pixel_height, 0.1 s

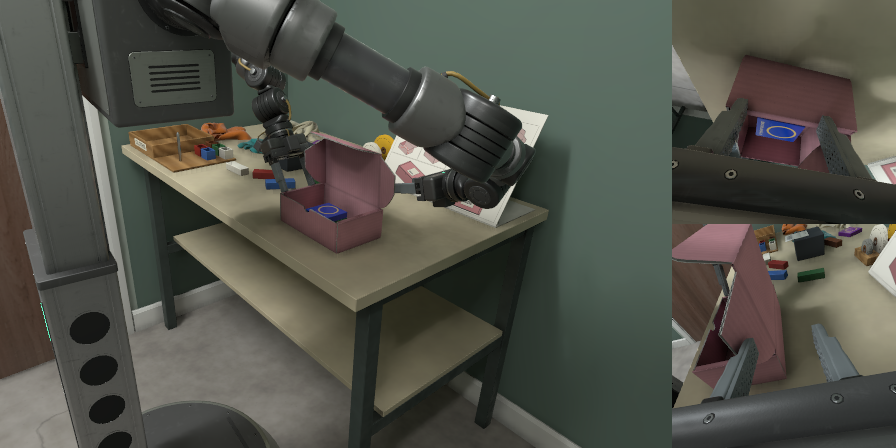R 171 380 1030, -61 31 73, 77 1 64, 56. L -82 439 1171, 35 84 -42, 77 0 64, 72. Base. Camera 521, 1 42 91, 100 -3 0

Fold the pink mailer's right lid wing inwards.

R396184141500500500501 L296187072501500502501 B500500500
